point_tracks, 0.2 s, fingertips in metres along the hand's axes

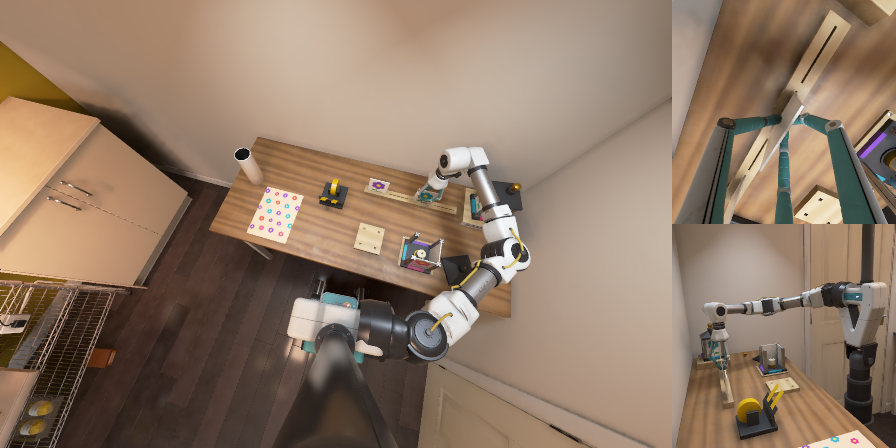R 419 -123 1064, 1 36 93, -28 90 -34, 2, tips 0 -10 199, 5 3 199, -5 3 200. Base. Camera 1871, -1 -36 -93
0: (433.3, 184.0, 0.952)
1: (423.6, 195.2, 1.068)
2: (422.9, 199.2, 1.060)
3 thumb: (0.000, -0.010, 0.199)
4 index: (0.005, 0.003, 0.199)
5 middle: (-0.005, 0.003, 0.200)
base: (0.000, 0.000, 0.000)

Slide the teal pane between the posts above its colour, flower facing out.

0: (433.6, 183.6, 0.950)
1: (423.8, 195.1, 1.065)
2: (423.1, 198.8, 1.058)
3 thumb: (0.000, -0.002, 0.196)
4 index: (-0.005, -0.003, 0.195)
5 middle: (0.005, -0.003, 0.195)
